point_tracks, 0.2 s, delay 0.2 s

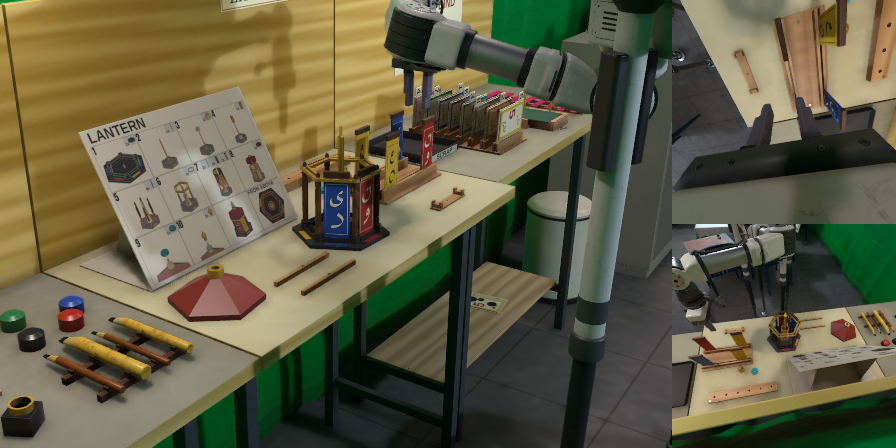R 180 -271 1898, 0 93 38, -81 -22 54, 32. Base. Camera 677, 0 -93 -38
0: (418.3, 46.2, 1.853)
1: (426.5, 102.2, 1.884)
2: (406.3, 98.9, 1.912)
base: (0.000, 0.000, 0.000)

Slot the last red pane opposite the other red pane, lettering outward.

0: (428.2, 42.0, 1.915)
1: (435.8, 96.3, 1.947)
2: (416.1, 93.0, 1.974)
